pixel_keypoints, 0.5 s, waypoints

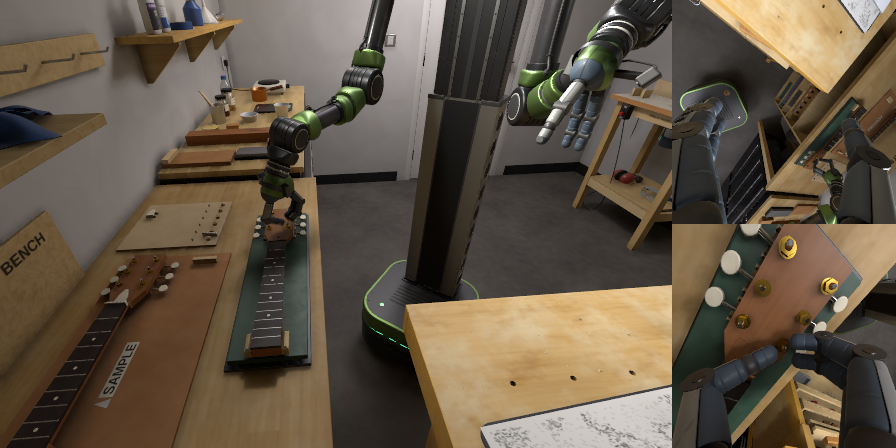R -135 -6 896, 11 76 64, 69 -52 51, 12, tips 0 -15 129, 12 14 130, -12 14 131. L 401 -152 587, -22 89 40, -78 8 -62, 126, tips 0 75 145, 12 -74 147, -12 -74 147. Base. Camera 557, -2 -83 -56

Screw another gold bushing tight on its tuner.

R441444510446503508455495508t500500500i500500500m500500500 L757264500 B500500500
